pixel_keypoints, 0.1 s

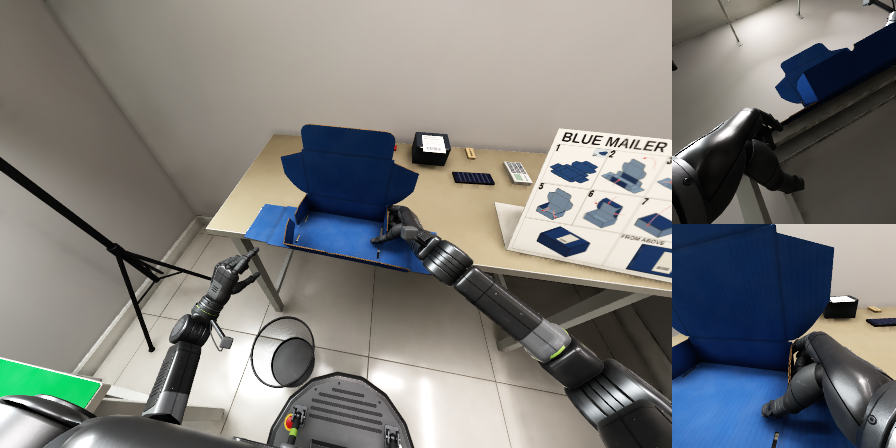R 123 0 631, -62 11 78, 31 -88 37, 61, tips 17 -6 124, 15 97 126, 6 44 75, -10 40 66, -22 40 59. L -235 116 655, 51 -38 77, -17 83 53, 56, tips 15 2 124, 15 -95 126, 6 -43 74, -10 -40 66, -21 -39 60. Base. Head 10 43. Camera 1311, -2 -65 -76

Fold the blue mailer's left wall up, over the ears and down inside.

R579494507539518513544486503t483504499i502492501m500500499r500500500l500500500 L387583526422562525423531518t500500500i500500500m500500500r500500500l500500499 E501500
